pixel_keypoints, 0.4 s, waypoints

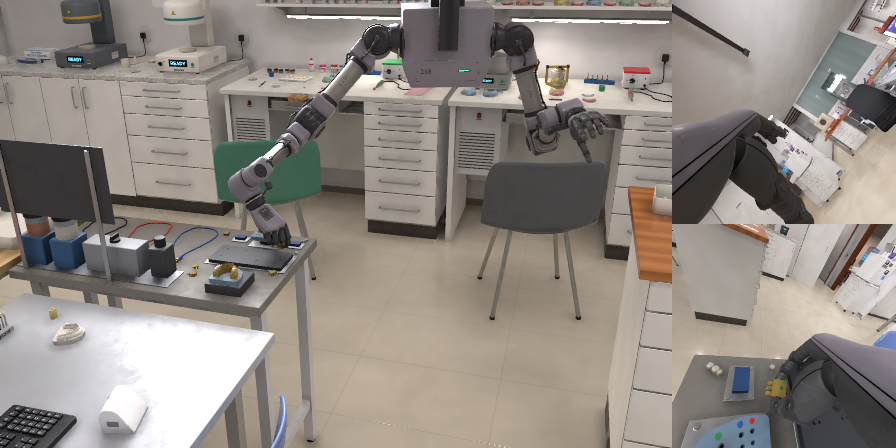R -172 60 2176, 15 81 57, 68 33 -65, 8, tips 15 30 124, 22 63 125, 5 43 68, -11 41 60, -27 38 54. L 670 -202 1850, 16 85 -51, 31 45 84, 96, tips 15 12 123, 26 -105 124, 5 -106 125, -16 -106 122, -40 -102 103. Base. Camera 958, -3 -91 -40

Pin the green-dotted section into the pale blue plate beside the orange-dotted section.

R437476501444522499447526501t501504499i500495499r500500500l500500499 Li500500500m500500500
